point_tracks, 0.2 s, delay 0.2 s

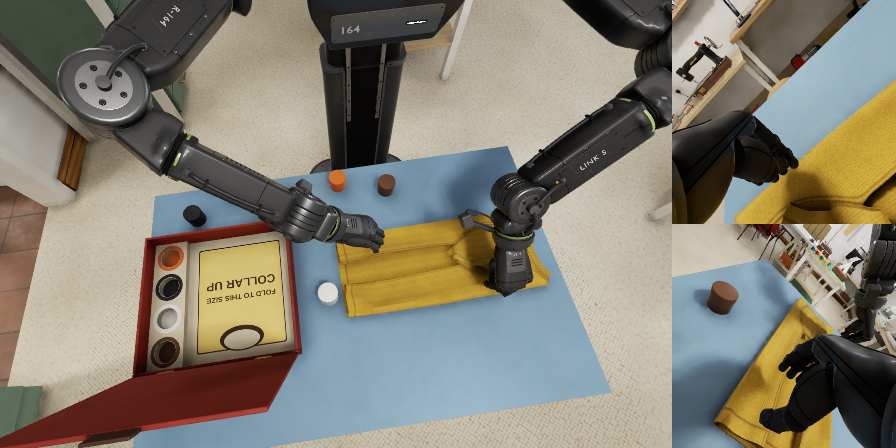R 44 30 709, 4 40 91, 99 -14 2, 47, tips 13 10 104, 18 69 105, 3 69 105, -11 69 102, -24 71 91. L 307 118 677, 4 40 91, -14 -90 40, 0, tips 11 -46 101, 18 -38 104, 2 -41 105, -10 -39 102, -23 -41 92. Base. Camera 1529, -4 -40 -91
0: (357.4, 212.5, 0.599)
1: (340.4, 239.5, 0.708)
2: (372.0, 235.1, 0.709)
3: (0.013, 0.010, 0.104)
4: (0.018, 0.069, 0.105)
5: (0.003, 0.069, 0.105)
6: (-0.011, 0.069, 0.102)
7: (-0.024, 0.071, 0.091)
10: (516.0, 264.5, 0.567)
11: (487.5, 277.1, 0.681)
12: (490.7, 286.9, 0.673)
13: (0.011, -0.046, 0.101)
14: (0.018, -0.038, 0.104)
15: (0.002, -0.041, 0.105)
16: (-0.010, -0.039, 0.102)
17: (-0.023, -0.041, 0.092)
base: (0.000, 0.000, 0.000)

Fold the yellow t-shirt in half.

0: (357.5, 212.4, 0.599)
1: (340.5, 239.5, 0.708)
2: (372.1, 235.1, 0.709)
6: (-0.010, 0.069, 0.102)
7: (-0.023, 0.071, 0.091)
10: (523.2, 262.3, 0.545)
11: (492.4, 275.6, 0.659)
12: (495.9, 285.9, 0.651)
13: (0.012, -0.039, 0.103)
14: (0.019, -0.040, 0.105)
15: (0.003, -0.040, 0.105)
16: (-0.010, -0.042, 0.102)
17: (-0.023, -0.044, 0.092)
